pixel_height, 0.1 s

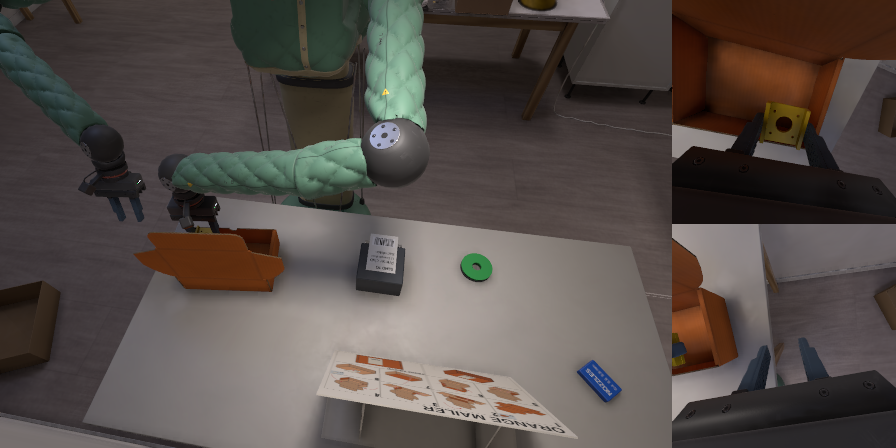R -572 815 597, -2 94 -34, -100 0 5, 40. L -370 839 553, 0 99 -14, -100 0 5, 54. Base. Camera 959, -2 82 57, 100 3 0

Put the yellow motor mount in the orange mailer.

R130215144 L204234114500500500496 B500500500
